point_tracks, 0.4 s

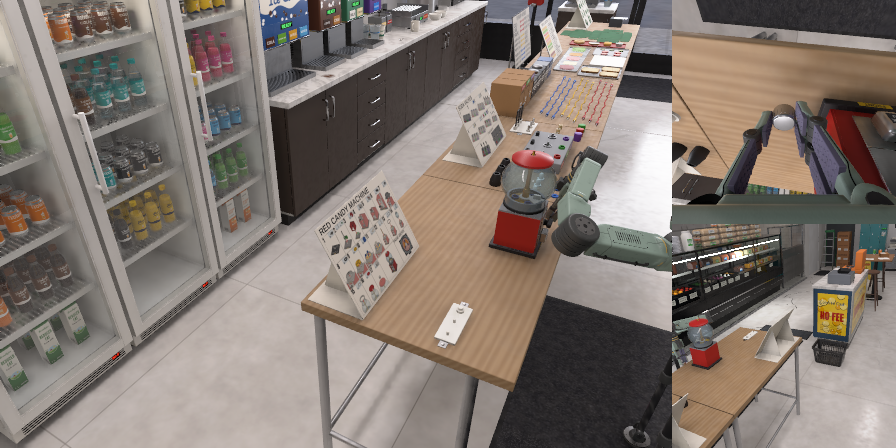R 770 -42 1763, -21 67 71, -45 58 -68, 28. Base. Camera 998, -3 -85 -53
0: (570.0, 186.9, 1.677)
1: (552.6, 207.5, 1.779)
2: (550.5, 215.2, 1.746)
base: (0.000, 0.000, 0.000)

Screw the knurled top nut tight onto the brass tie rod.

0: (571.9, 174.0, 1.651)
1: (550.9, 194.0, 1.753)
2: (554.4, 201.9, 1.729)
